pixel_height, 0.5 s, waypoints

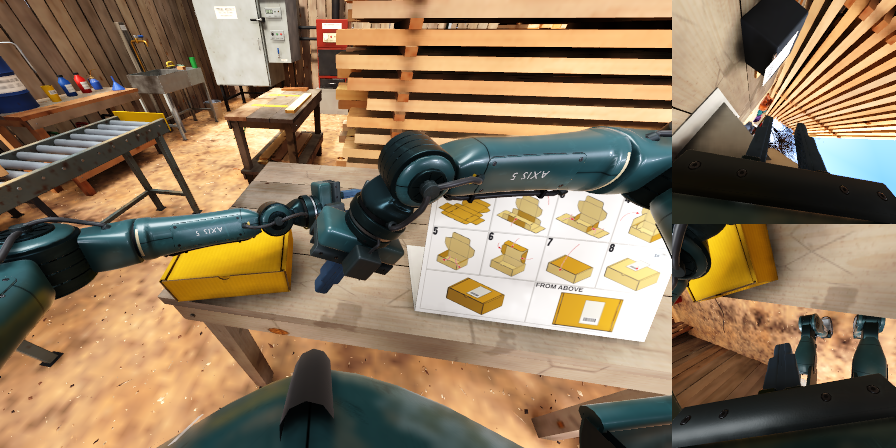R -19 292 196, -47 88 -6, 88 47 9, 0. L 66 301 424, 89 12 45, -7 -92 39, 30. Base. Camera 450, 0 66 75, 100 0 0

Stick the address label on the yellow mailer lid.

R323282158500500500501 L374197129493492523500 B500500500
